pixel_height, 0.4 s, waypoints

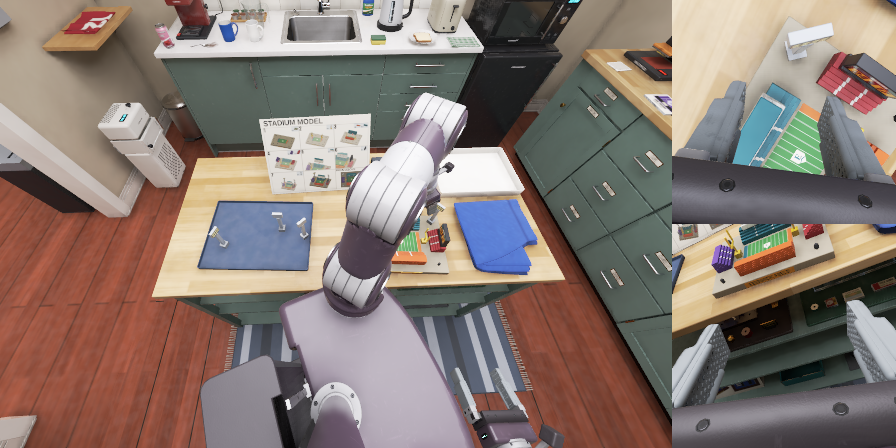R 327 668 -8, -7 39 92, 98 19 -1, 94. L 316 703 502, 34 93 13, 35 1 -94, 59. Base. Head 67 60. Camera 862, 0 86 51, 100 0 0

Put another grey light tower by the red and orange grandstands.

R476375194500500500500 L404206158496551517500 B500500500 E499500
